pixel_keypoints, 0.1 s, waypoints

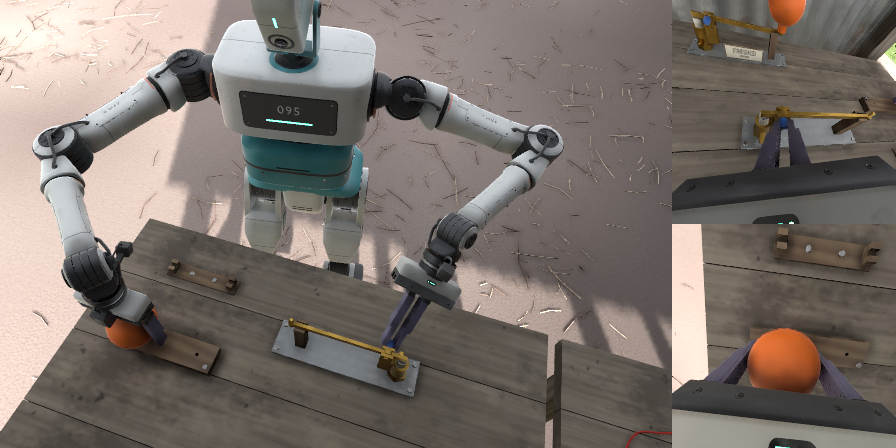R -422 227 948, -4 59 81, 95 28 -16, 99. L 113 238 909, -47 86 20, -88 -44 -14, 13. Base. Camera 972, 4 -58 -81

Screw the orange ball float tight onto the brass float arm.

R279613476277638479323663479 L583600500550669501558676499 B499500500
